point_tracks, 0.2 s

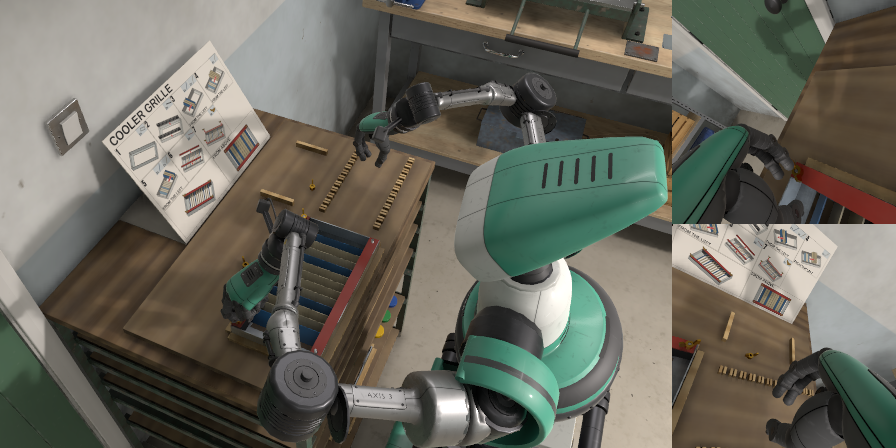R 80 -147 1309, 0 66 75, -72 -52 46, 22, tips 15 28 125, 24 65 125, 6 65 125, -10 40 66, -22 39 60. L -172 165 1161, -1 66 75, 87 -36 33, 31, tips 15 -23 124, 24 -70 125, 6 -68 125, -10 -40 66, -21 -39 59. Base. Camera 1080, 1 -66 -75
0: (373.8, 113.6, 1.219)
1: (378.2, 161.4, 1.300)
2: (364.1, 152.4, 1.319)
3: (0.015, 0.028, 0.125)
4: (0.024, 0.065, 0.125)
5: (0.006, 0.065, 0.125)
6: (-0.010, 0.040, 0.066)
7: (-0.022, 0.039, 0.060)
10: (240.9, 270.5, 1.071)
11: (259.6, 301.8, 1.169)
12: (235.6, 312.4, 1.153)
13: (0.015, -0.023, 0.124)
14: (0.024, -0.070, 0.125)
15: (0.006, -0.068, 0.125)
16: (-0.010, -0.040, 0.066)
17: (-0.021, -0.039, 0.059)
base: (0.000, 0.000, 0.000)

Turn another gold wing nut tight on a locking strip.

0: (373.6, 113.7, 1.219)
1: (378.1, 161.4, 1.300)
2: (364.0, 152.5, 1.319)
5: (0.007, 0.065, 0.125)
7: (-0.021, 0.039, 0.060)
10: (237.1, 281.7, 1.066)
11: (255.9, 311.3, 1.166)
12: (232.4, 324.0, 1.147)
15: (0.006, -0.070, 0.125)
